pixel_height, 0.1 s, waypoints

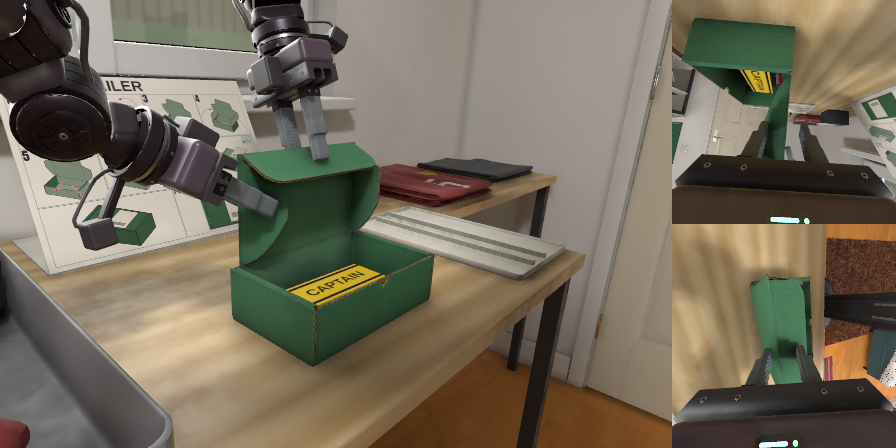R -32 88 564, 25 94 -24, 67 -35 -66, 35. L -92 134 508, 60 50 62, -72 1 69, 44. Base. Camera 276, 1 30 95, 100 -4 0

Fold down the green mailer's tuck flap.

R306155185501500501499 L251200141500500500501 B500500500
